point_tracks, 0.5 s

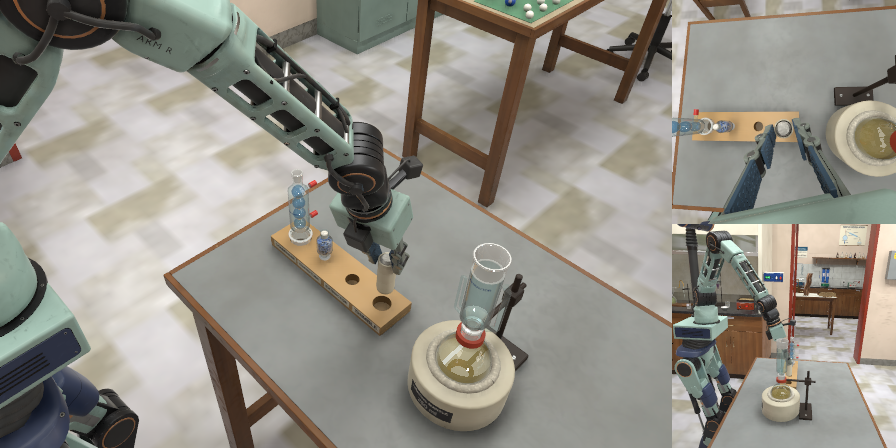R 80 53 922, 20 46 86, 84 37 -39, 32. Camera 837, 0 -72 -70
0: (374.4, 221.6, 0.818)
1: (371.1, 250.0, 0.932)
2: (399.5, 262.7, 0.912)

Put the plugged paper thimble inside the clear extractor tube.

0: (388.3, 165.5, 0.724)
1: (391.8, 205.5, 0.836)
2: (418.0, 223.4, 0.809)
